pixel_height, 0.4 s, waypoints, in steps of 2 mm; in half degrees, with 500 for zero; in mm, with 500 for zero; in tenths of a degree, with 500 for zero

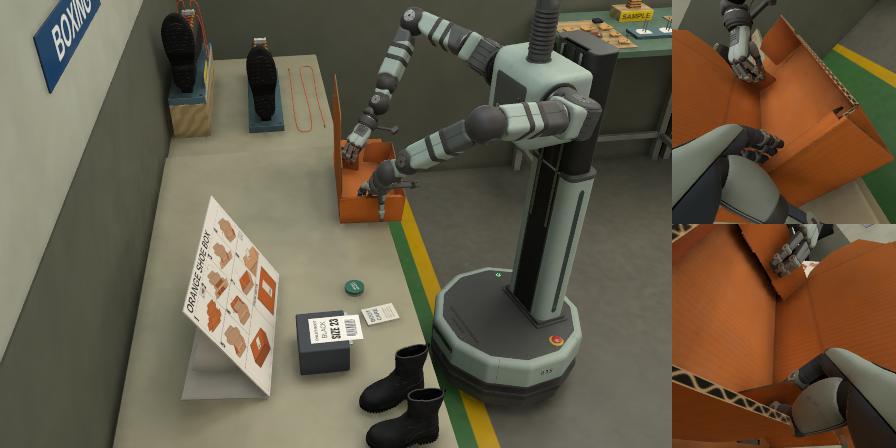R 35 1070 1836, -34 94 -5, -42 -20 -89, 0, tips 13 31 104, 18 40 105, 4 42 104, -10 45 101. L 94 1064 1556, -4 100 1, 36 3 -93, 81, tips 13 9 104, 17 -89 104, 3 -90 105, -12 -91 103. Base. Camera 1890, -1 58 81, 100 1 0

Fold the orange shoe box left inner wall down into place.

R351161406500500499500t508524489i498481490m500494497r500499500 L371209411497531495500t499502499i500500500m500501500r502502500
